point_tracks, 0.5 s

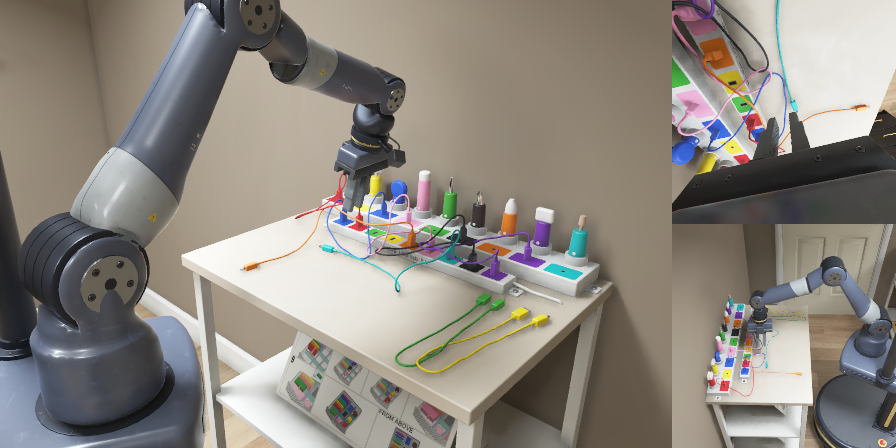R 33 -41 1099, -19 84 51, -64 29 -71, 18. Base. Camera 481, 0 -93 -37
0: (366.2, 145.0, 1.038)
1: (358.4, 199.2, 1.113)
2: (346.3, 204.2, 1.086)
base: (0.000, 0.000, 0.000)

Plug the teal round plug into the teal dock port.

0: (367.3, 174.0, 1.042)
1: (341.8, 213.3, 1.130)
2: (330.5, 218.8, 1.102)
